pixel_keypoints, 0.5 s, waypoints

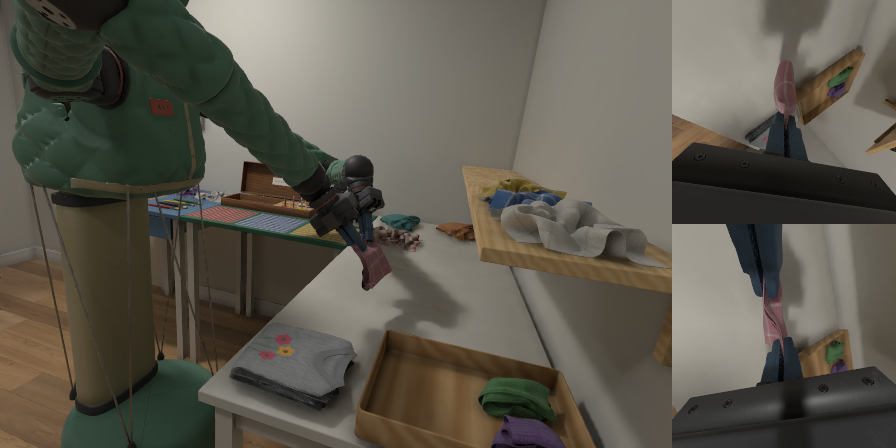R 55 54 834, 59 79 17, 77 -48 -42, 3. L 80 35 906, 9 89 -45, 56 -42 -71, 3. Base. Camera 1213, 8 -96 -25

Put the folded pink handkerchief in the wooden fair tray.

R509499244543579250551574251 L546479290557554278553558275 B500500500
